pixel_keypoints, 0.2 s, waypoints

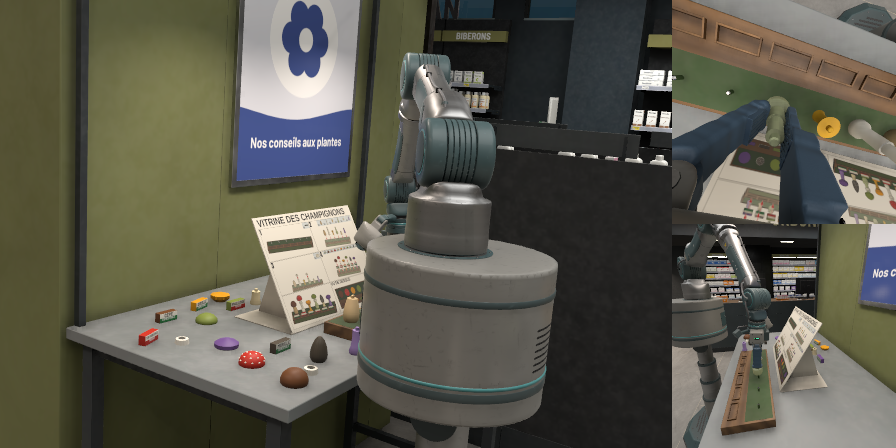R 166 153 1934, -2 99 13, -55 10 -83, 19. Base. Camera 569, 7 -98 -17

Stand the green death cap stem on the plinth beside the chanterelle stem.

R561517500562581498557584502
